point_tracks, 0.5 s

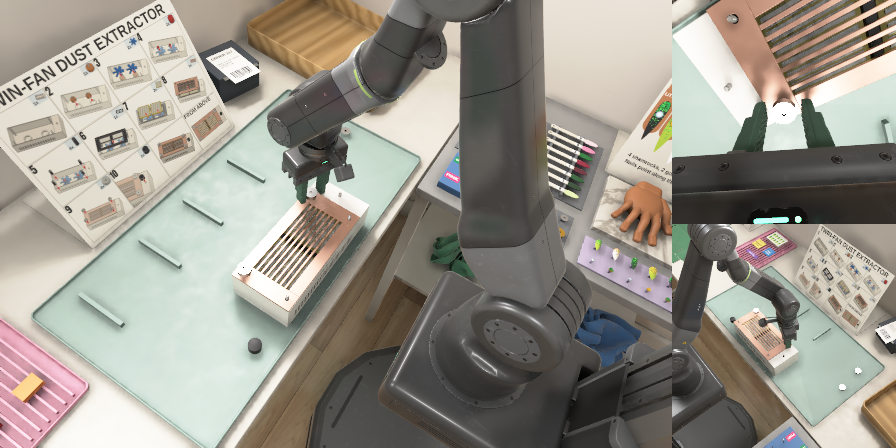R -48 -63 892, -12 57 81, -80 43 -42, 35. Base. Camera 790, 12 -57 -82
0: (315.4, 147.1, 0.794)
1: (321.5, 185.0, 0.904)
2: (298.4, 196.4, 0.881)
base: (0.000, 0.000, 0.000)

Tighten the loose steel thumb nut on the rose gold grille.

0: (314.7, 147.4, 0.795)
1: (315.9, 187.8, 0.899)
2: (303.4, 194.0, 0.886)
